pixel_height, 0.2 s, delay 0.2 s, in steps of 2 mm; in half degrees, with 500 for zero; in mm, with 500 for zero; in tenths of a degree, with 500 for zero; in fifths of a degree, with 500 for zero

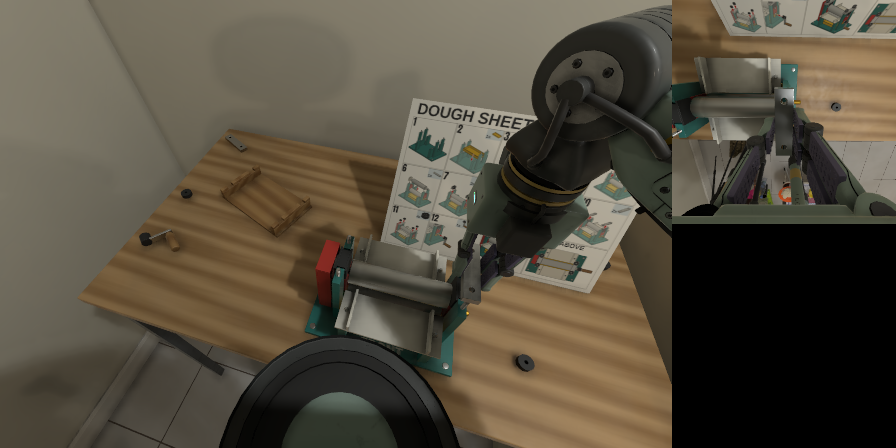R 182 334 189, 1 100 0, 96 -1 -28, 21. Base. Head 2 52. Camera 1340, 0 79 62, 100 0 0

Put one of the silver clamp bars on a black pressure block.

R472272498500501500491 B500500500
